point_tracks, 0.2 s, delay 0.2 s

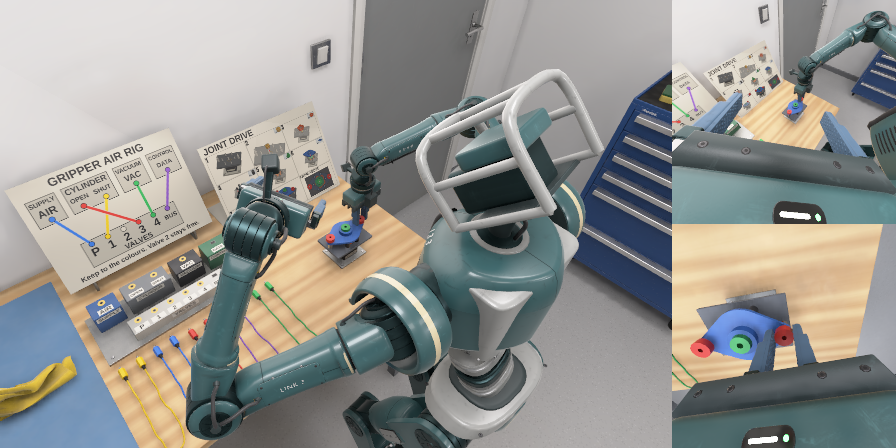R 70 -17 1294, -1 70 71, 71 -50 50, 25. L -83 -53 798, 16 -32 93, 93 36 -4, 110. Base. Camera 1818, 2 -70 -71
0: (361.2, 186.0, 1.208)
1: (353.7, 220.9, 1.283)
2: (364.2, 213.3, 1.305)
10: (269.2, 213.9, 0.686)
11: (322.5, 206.5, 0.795)
12: (255.7, 181.0, 0.800)
base: (0.000, 0.000, 0.000)

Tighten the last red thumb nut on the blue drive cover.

0: (361.3, 186.1, 1.208)
1: (355.7, 217.6, 1.292)
2: (362.5, 216.9, 1.295)
10: (269.1, 214.0, 0.686)
11: (322.5, 206.5, 0.795)
12: (255.6, 181.0, 0.800)
